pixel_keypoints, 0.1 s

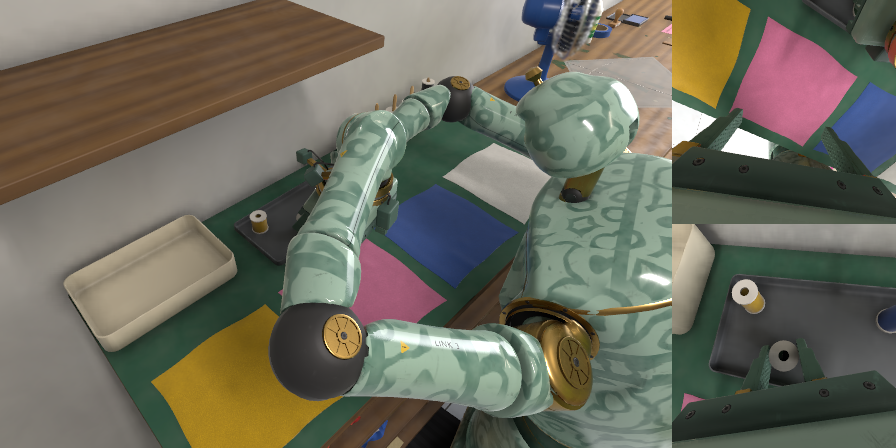R -70 -9 944, -49 46 75, 40 -64 65, 35. L 47 41 723, 1 72 69, 53 -59 61, 110. Base. Camera 1480, 0 -72 -69

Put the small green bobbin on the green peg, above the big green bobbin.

R493443493461497495471476491 L531452500 B500500500
